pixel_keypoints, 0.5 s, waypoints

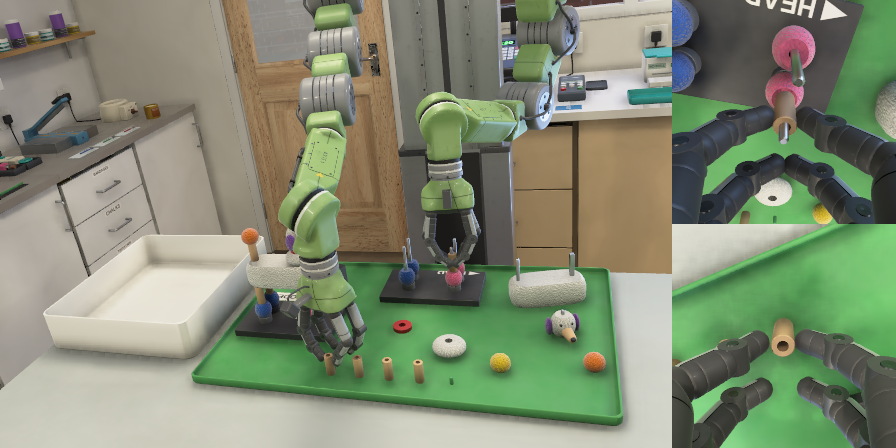R -2 208 1055, 15 91 39, -78 -14 61, 16, tips 18 -17 146, 18 15 147, -18 17 147, -18 -16 147. L 212 61 1166, 12 97 23, 98 -7 -20, 12, tips 18 14 146, 18 -14 146, -18 -6 146, -18 7 146. Base. Camera 647, -15 -91 -40

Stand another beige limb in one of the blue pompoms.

R487592499506689502491682498t500501500i500499500m500491500r500509500 L609453500626548499602549501t500505500i500494500m500488500r500510500 B500500500
